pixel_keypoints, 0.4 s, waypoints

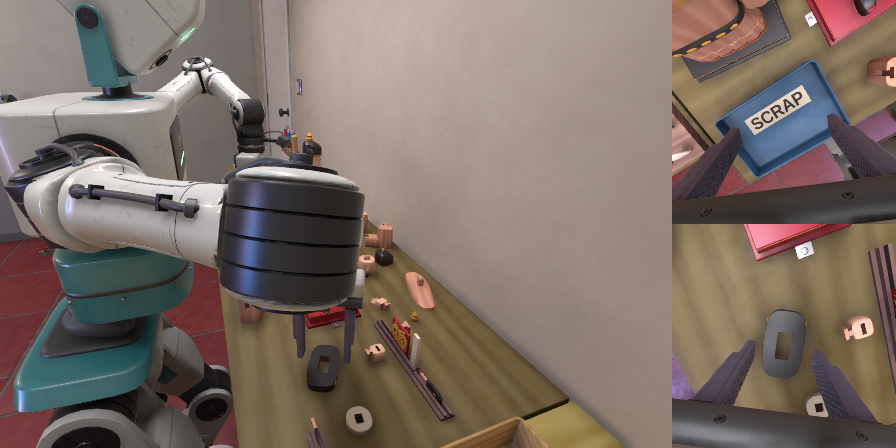R -21 230 634, -1 91 41, 99 6 -11, 72. L -214 -33 952, -2 91 41, -6 41 -91, 110. Base. Camera 518, 1 -91 -41

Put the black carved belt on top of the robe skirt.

R487607504462685503513693502 L417416500 B500500500
